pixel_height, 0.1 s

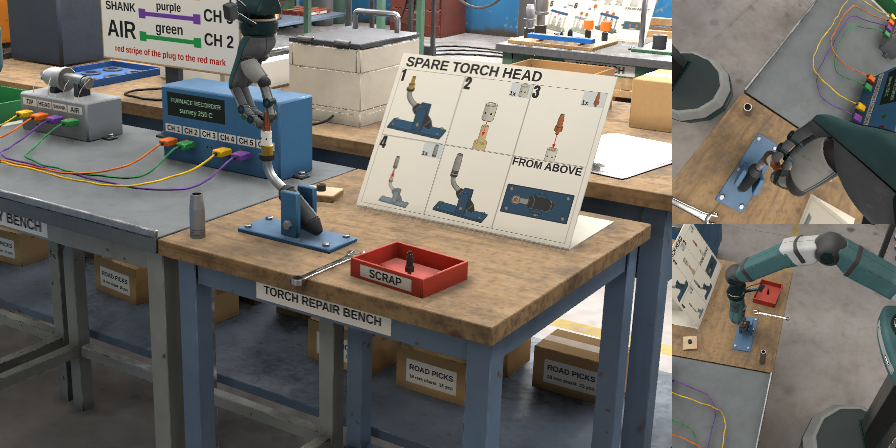R -115 386 1805, 41 80 -44, -56 60 57, 3, tips 12 34 123, 24 57 125, 6 48 122. Base. Camera 582, 0 30 95, 100 -1 0

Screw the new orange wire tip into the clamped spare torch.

R265117195501558499497t506513496i498493498m500498499 B500500500
